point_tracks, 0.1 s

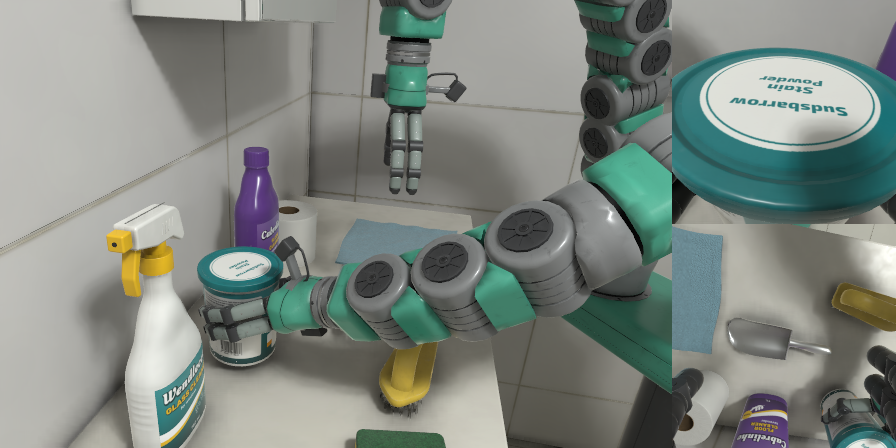R 88 -81 724, -6 92 38, 4 38 -92, 120, tips 0 -69 146, 12 68 146, -12 68 146. L -129 106 663, -79 10 60, 55 -30 78, 86, tips 0 53 145, 12 -50 147, -12 -51 146. Camera 442, 5 -92 -38
0: (403.9, 83.7, 0.678)
1: (388.3, 155.5, 0.788)
2: (402.9, 182.4, 0.659)
3: (0.000, -0.069, 0.146)
4: (0.012, 0.068, 0.146)
5: (-0.012, 0.068, 0.146)
10: (306.7, 301.3, 0.591)
11: (265.1, 285.9, 0.704)
12: (209.6, 319.7, 0.622)
13: (0.000, 0.053, 0.145)
14: (0.012, -0.050, 0.147)
15: (-0.012, -0.051, 0.146)

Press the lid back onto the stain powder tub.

0: (403.5, 83.6, 0.677)
1: (388.2, 155.4, 0.788)
2: (402.7, 182.4, 0.659)
4: (0.012, 0.069, 0.146)
5: (-0.012, 0.069, 0.146)
10: (286.0, 296.8, 0.601)
11: (241.1, 285.4, 0.705)
12: (193.6, 314.2, 0.632)
13: (0.000, 0.030, 0.144)
14: (0.012, -0.032, 0.146)
15: (-0.012, -0.032, 0.146)
